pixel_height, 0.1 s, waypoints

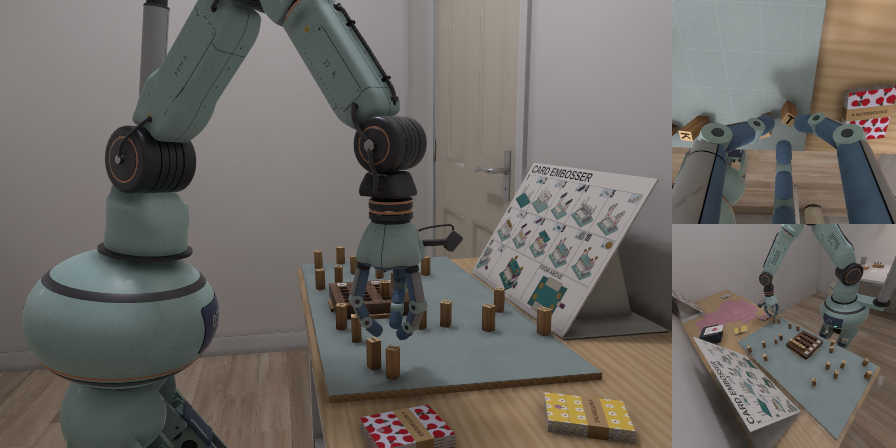R 70 276 714, 0 100 0, -36 0 -93, 25, tips 0 -20 146, 18 10 147, -18 10 147. Base. Camera 364, -1 18 98, 100 3 0

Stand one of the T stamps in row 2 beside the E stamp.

R391327085500505500499t500501500i500500500m501500500 B500500500
